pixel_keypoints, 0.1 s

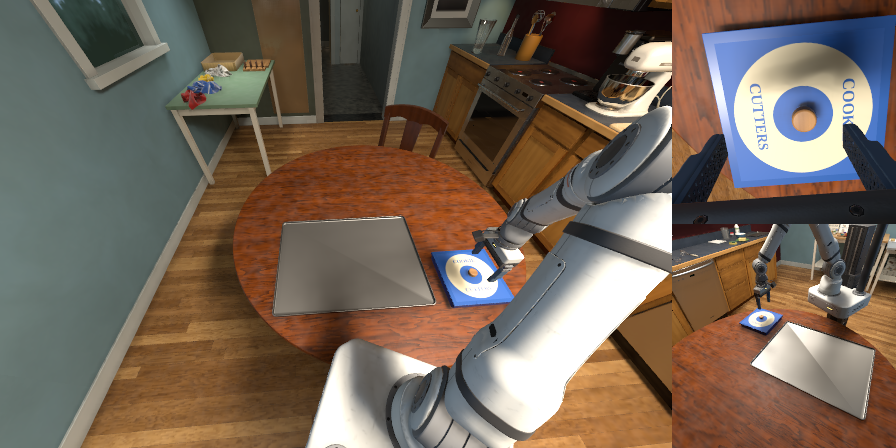R 472 129 715, 0 66 75, -7 -75 66, 91. Base. Camera 1517, 0 -66 -75

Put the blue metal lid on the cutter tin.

R672521449661586443639531466 B500500500
